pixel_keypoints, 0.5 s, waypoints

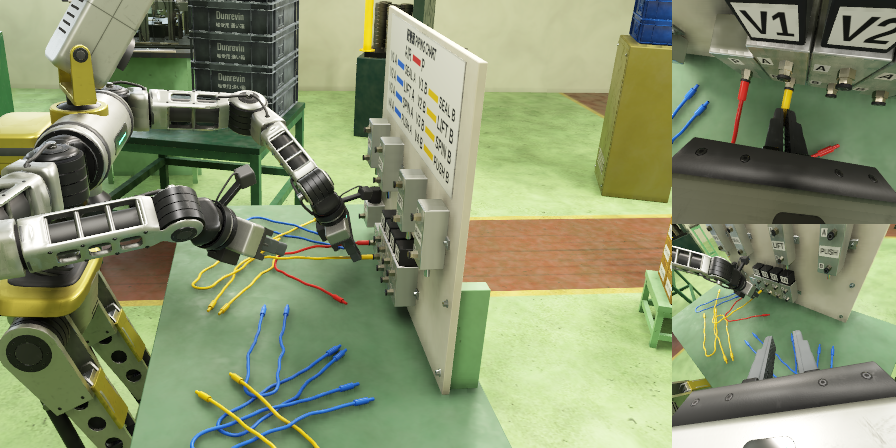R -103 33 1109, 51 22 83, 78 27 -56, 26. L 43 67 1573, 40 69 60, 9 62 -78, 4. Base. Camera 758, 3 -92 -39

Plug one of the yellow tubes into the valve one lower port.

R386505500425524500446536500 L495487500517547501516540498
